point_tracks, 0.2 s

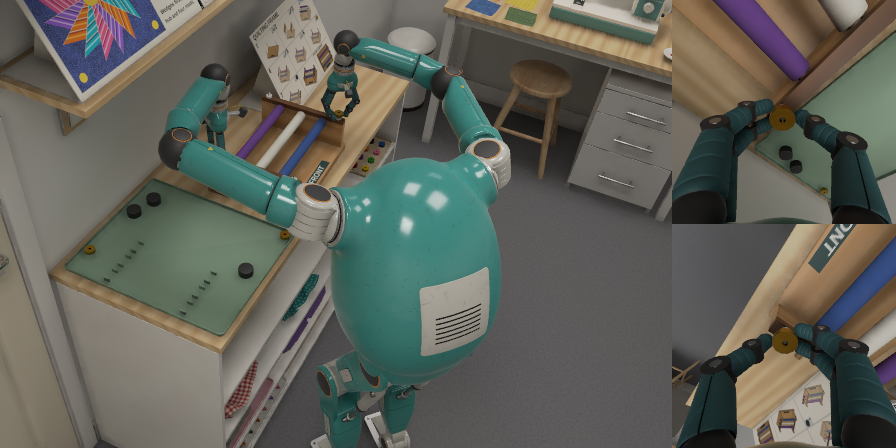R 10 -331 2141, -8 71 70, -95 15 -26, 23, tips 0 -21 146, 12 19 146, -12 19 147. L -324 -201 1972, -9 71 70, 32 68 -66, 22, tips 0 20 146, 12 -20 147, -12 -19 147. Base. Camera 1403, 8 -71 -70
0: (341.8, 77.6, 2.057)
1: (345.1, 111.1, 2.147)
2: (331.5, 112.7, 2.136)
3: (0.000, -0.021, 0.146)
4: (0.012, 0.019, 0.146)
5: (-0.012, 0.019, 0.147)
10: (215.7, 113.9, 1.888)
11: (218.7, 154.4, 1.958)
12: (215.4, 144.9, 1.985)
13: (0.000, 0.020, 0.146)
14: (0.012, -0.020, 0.147)
15: (-0.012, -0.019, 0.147)
base: (0.000, 0.000, 0.000)

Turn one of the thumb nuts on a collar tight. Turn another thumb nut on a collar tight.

0: (341.5, 77.7, 2.057)
1: (344.2, 108.7, 2.155)
2: (331.8, 114.8, 2.129)
3: (0.000, -0.025, 0.145)
4: (0.012, 0.024, 0.146)
5: (-0.012, 0.024, 0.147)
10: (215.9, 113.7, 1.889)
11: (223.1, 154.0, 1.960)
12: (211.5, 145.0, 1.984)
13: (0.000, 0.025, 0.146)
14: (0.012, -0.025, 0.147)
15: (-0.012, -0.023, 0.147)
